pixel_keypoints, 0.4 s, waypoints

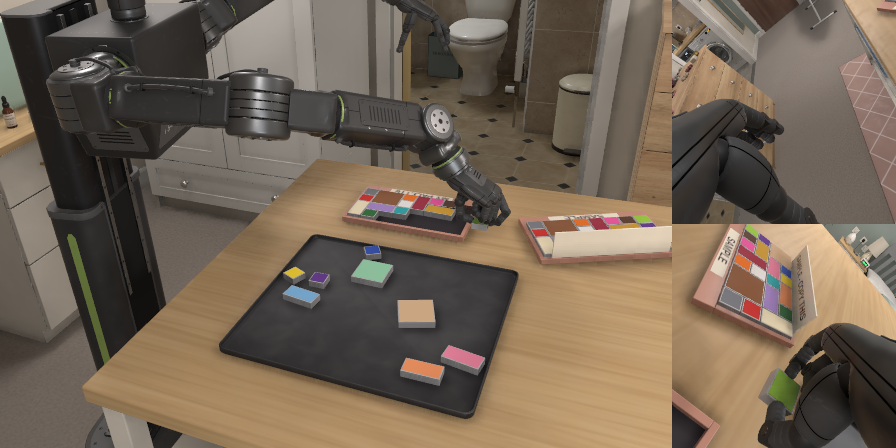R 251 3 1146, 5 87 50, 93 14 -34, 13, tips 14 21 90, 15 57 91, 5 38 53, -9 35 47, -18 35 43. L 190 -389 1449, 5 86 51, -100 3 5, 81, tips 13 10 103, 18 -89 104, 3 -90 105, -11 -90 102, -24 -88 86. Base. Camera 1496, -5 -86 -50

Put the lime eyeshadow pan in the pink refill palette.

R633371590624457584634459588t501506498i501493498m500500500r500500500l500500500 L586153500 B500500500
